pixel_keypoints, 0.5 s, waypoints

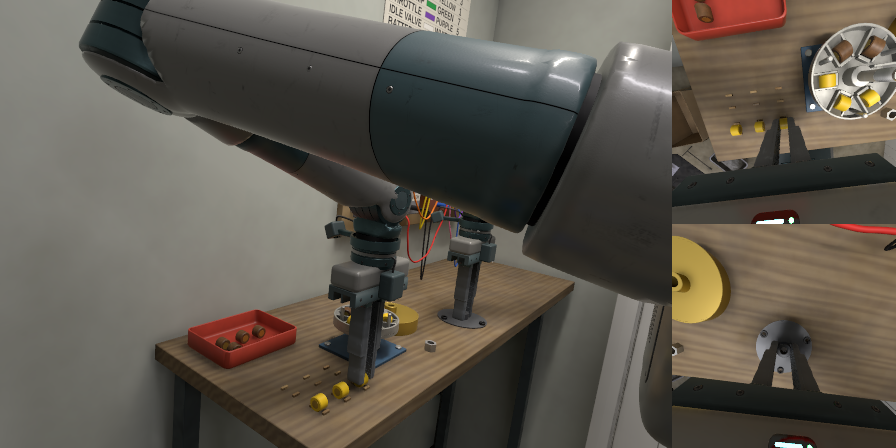R 272 189 981, -10 98 18, 64 -8 76, 24. L 37 215 668, -9 98 18, 64 -8 77, 14. Base. Camera 349, 9 -98 -18

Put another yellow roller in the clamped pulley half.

R633549500622631509627628491 L542490476541612466523614486 B500500500
